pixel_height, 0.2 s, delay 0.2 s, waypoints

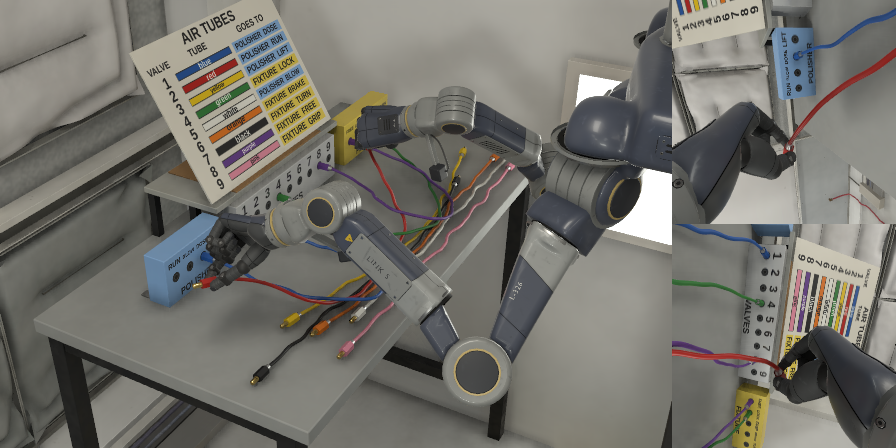R 53 781 1586, -16 60 78, -99 -5 -16, 1, tips 14 36 124, 16 58 126, 6 45 63, -11 43 56, -22 42 51. L -197 793 1156, -69 65 -33, 43 0 -90, 1, tips 16 -36 124, 16 -58 126, 6 -45 62, -10 -43 56, -22 -42 51. Base. Camera 933, -1 52 86, 100 1 0

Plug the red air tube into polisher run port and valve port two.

R334152150501467499499t505530486i505469484m500499501r500500500l501500500 L202263139500537500499t502471486i506530485m500500501r500500500l500500500 B500500500
